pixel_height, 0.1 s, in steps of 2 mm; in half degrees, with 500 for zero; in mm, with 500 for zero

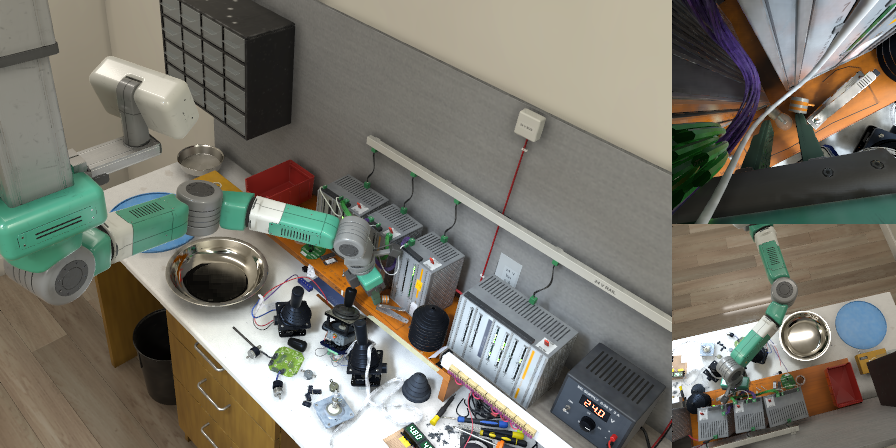R 185 1180 1194, 32 93 16, 43 0 -90, 29. Camera 2050, 5 63 78, 100 -8 0

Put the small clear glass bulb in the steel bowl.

R372293434500500500500
